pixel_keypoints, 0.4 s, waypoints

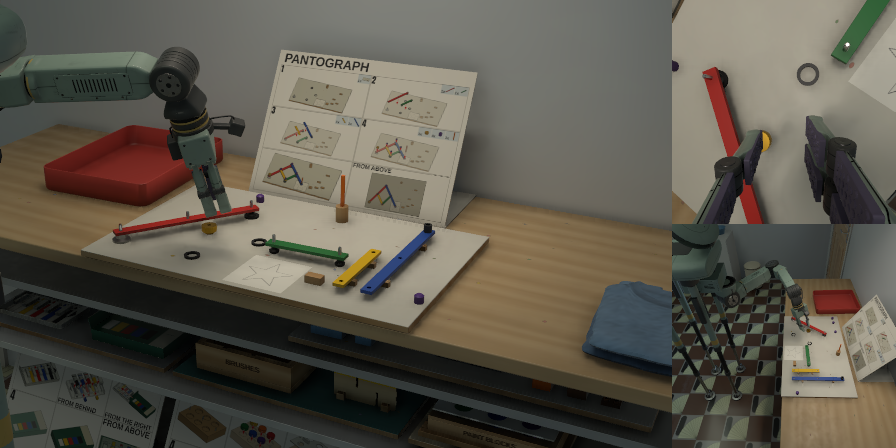R -210 -46 1784, 20 79 59, 15 57 -81, 37. Base. Camera 753, 0 -92 -39

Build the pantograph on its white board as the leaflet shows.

R439394465467469461455498463
